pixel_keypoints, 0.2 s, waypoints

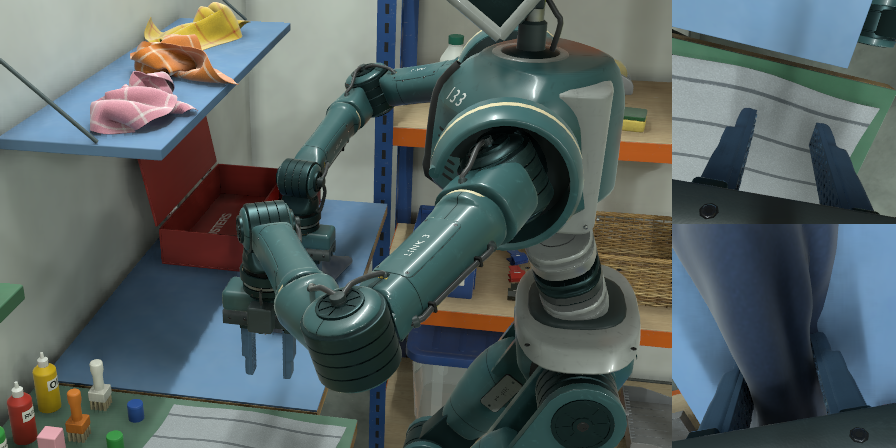R -59 115 1609, 0 91 42, -97 -10 21, 39. L -90 192 1260, -1 91 42, 98 8 -16, 41. Base. Camera 799, 0 -91 -42

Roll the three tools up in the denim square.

R463505497479602497450597497 B500500500
